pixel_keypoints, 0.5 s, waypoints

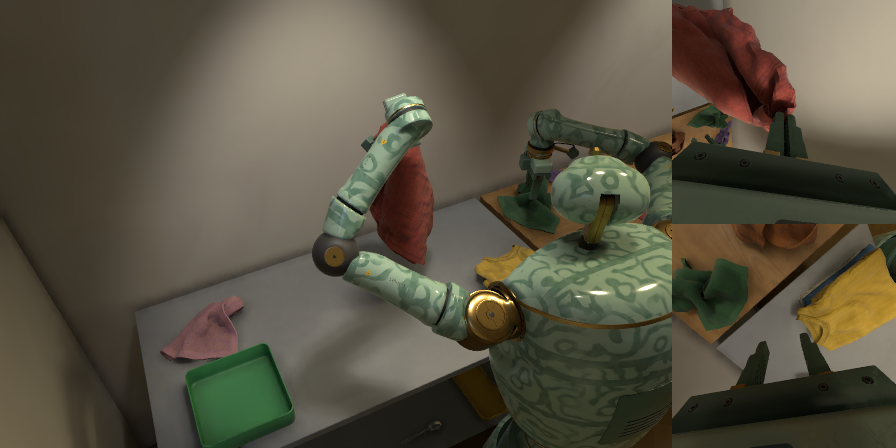R 560 -99 1488, 6 77 64, -4 64 -77, 44. L 141 -229 1189, 2 -16 99, -34 -93 -14, 4. Base. Camera 1152, -6 -76 -64

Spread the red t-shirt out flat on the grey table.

R701394500 L562347486555340486557351486 B500500500
